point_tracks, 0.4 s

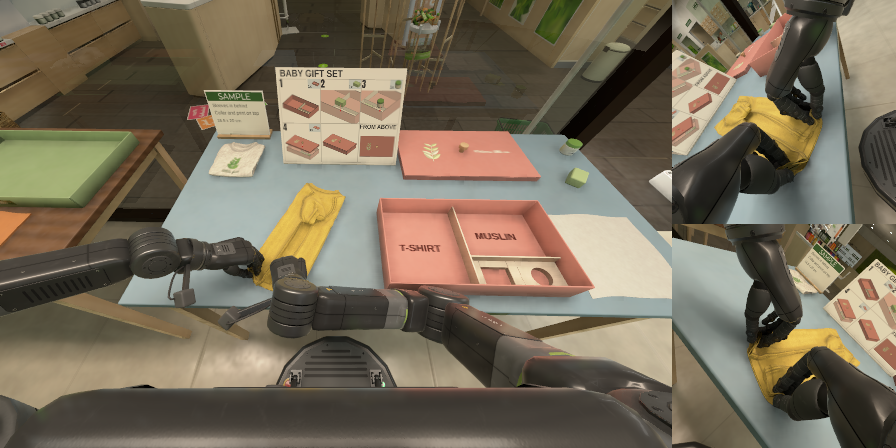R -124 154 558, -6 55 83, -31 -80 51, 0, tips 15 39 125, 22 51 126, 4 55 125, -13 47 122, -27 49 109. L -216 127 576, 5 59 81, -84 46 -28, 0, tips 13 -41 125, 17 -56 126, 4 -55 125, -13 -49 121, -28 -51 110. Base. Head 0 52. Camera 562, 0 -58 -82
0: (277.6, 265.9, 0.458)
1: (285.9, 288.6, 0.553)
2: (284.3, 281.0, 0.563)
3: (0.015, 0.039, 0.125)
4: (0.022, 0.051, 0.126)
5: (0.004, 0.055, 0.125)
6: (-0.013, 0.047, 0.122)
7: (-0.027, 0.049, 0.109)
10: (231.1, 249.4, 0.480)
11: (247.2, 274.5, 0.574)
12: (254.6, 270.5, 0.579)
13: (0.013, -0.041, 0.125)
14: (0.017, -0.056, 0.126)
15: (0.004, -0.055, 0.125)
16: (-0.013, -0.049, 0.121)
17: (-0.028, -0.051, 0.110)
base: (0.000, 0.000, 0.000)
head: (-0.002, 0.909)

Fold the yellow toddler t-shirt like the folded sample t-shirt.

0: (279.4, 253.9, 0.449)
1: (287.5, 280.0, 0.542)
2: (285.9, 272.5, 0.553)
3: (0.019, 0.073, 0.108)
4: (0.019, 0.031, 0.117)
5: (0.004, 0.046, 0.121)
10: (231.6, 237.5, 0.471)
11: (247.5, 265.5, 0.564)
12: (255.0, 261.5, 0.569)
13: (0.019, -0.074, 0.109)
14: (0.019, -0.037, 0.118)
15: (0.004, -0.047, 0.121)
